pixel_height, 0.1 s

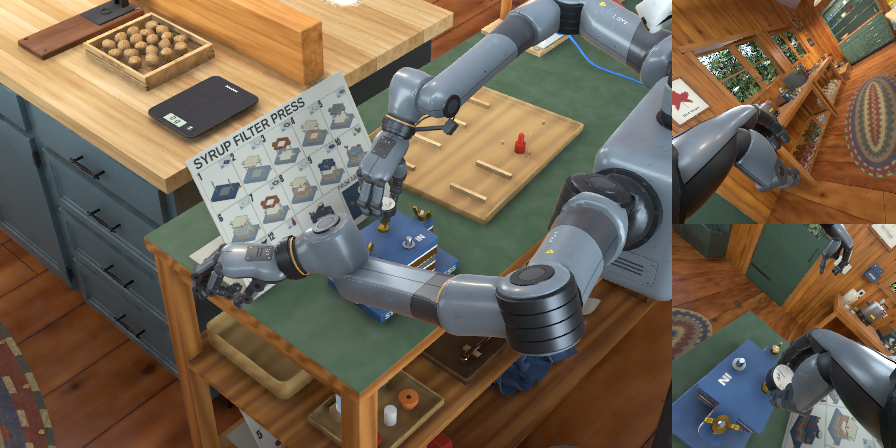R 63 1125 1373, 1 100 1, -65 1 -76, 35, tips 17 21 123, 26 73 124, 6 72 124, -14 42 56. L -202 1025 1042, -46 89 2, 89 46 -8, 40, tips 17 -18 124, 26 -75 125, 6 -75 124, -13 -40 66. Base. Camera 1294, -2 65 76, 100 3 0

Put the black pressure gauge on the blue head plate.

R384204168500500500485t503527492i499485496m500487496r500500500 L222292269t499500500i500500500m500500500r500500500 B500500500
